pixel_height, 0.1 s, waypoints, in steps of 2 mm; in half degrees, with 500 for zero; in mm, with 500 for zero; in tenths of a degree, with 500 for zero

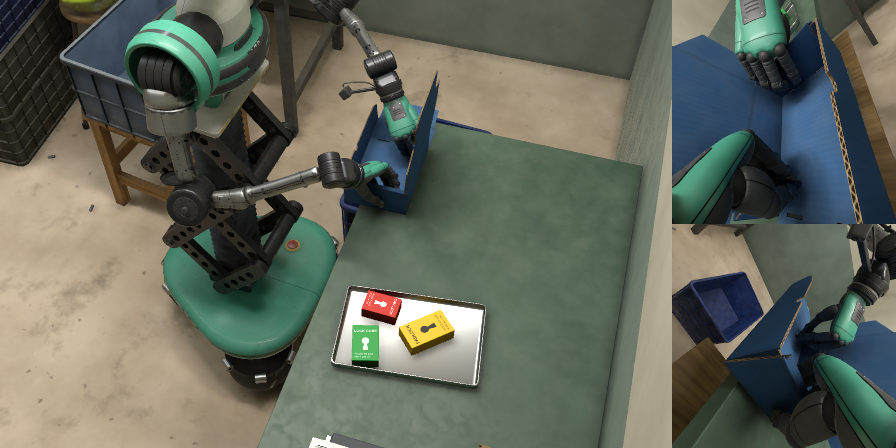R 68 1524 1344, 48 86 -16, 31 1 95, 5, tips 17 36 123, 28 56 125, 5 57 124, -12 56 121, -28 57 109. L 132 1530 1510, 29 96 4, -20 2 98, 0, tips 16 -38 124, 22 -50 126, 2 -48 124, -12 -47 120, -28 -48 109. Base. Camera 2409, -2 77 64, 100 3 0

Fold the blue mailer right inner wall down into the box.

R383198442495499484495t500522492i492487495m500496498r501496498l500500500 L405149439500502500500t505463480i496524488m503507496r500503499l500500500 B500500500
